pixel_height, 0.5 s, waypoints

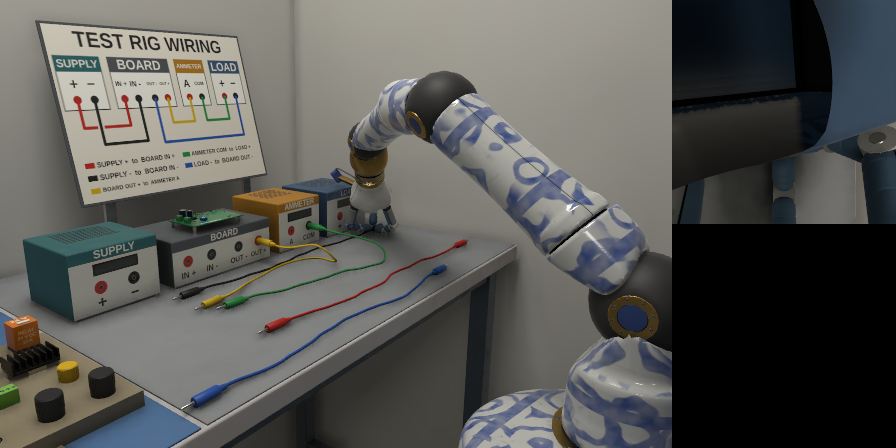R 82 316 1208, 9 83 55, 92 -28 28, 10, tips 0 -12 133, 11 6 133, -12 7 133. Base. Camera 323, 0 25 97, 100 0 0

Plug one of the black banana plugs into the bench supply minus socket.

R372228004500500500490t500505497i493496496m508495495 B500500500
